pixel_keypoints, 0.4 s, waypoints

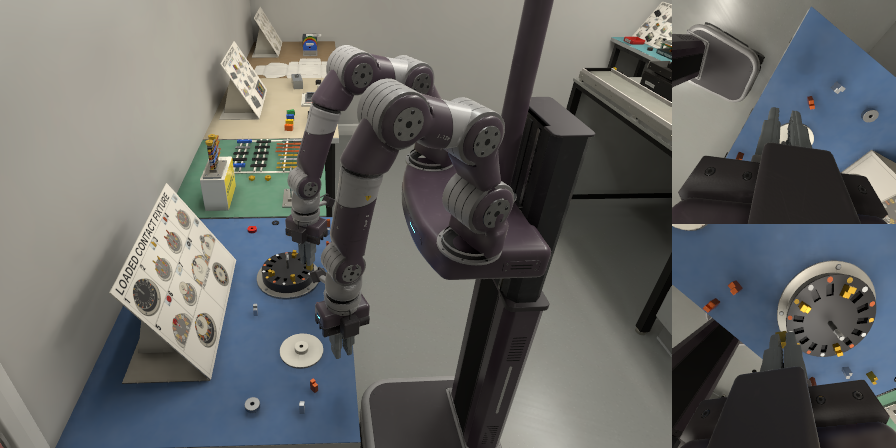R -73 89 1245, 0 83 56, -88 -26 39, 7. L 12 252 975, -1 83 56, -92 21 -32, 14. Base. Camera 877, 0 -83 -56

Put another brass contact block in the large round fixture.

R438460529445520529439516527 L505619500497687500512680500 B500500500
